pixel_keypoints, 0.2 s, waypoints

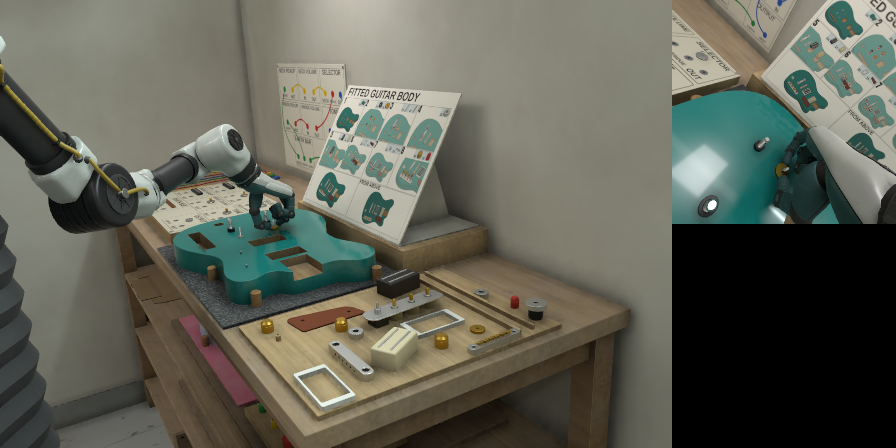R -130 11 1274, 7 95 31, 79 -24 57, 6, tips 15 32 107, 20 62 109, 7 44 72, -10 42 64, -22 41 58. Base. Camera 1272, -7 -95 -30

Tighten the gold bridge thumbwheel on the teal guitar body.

R432424501432509499444504502t504496499i497504499m500500499l500500499 B500500500
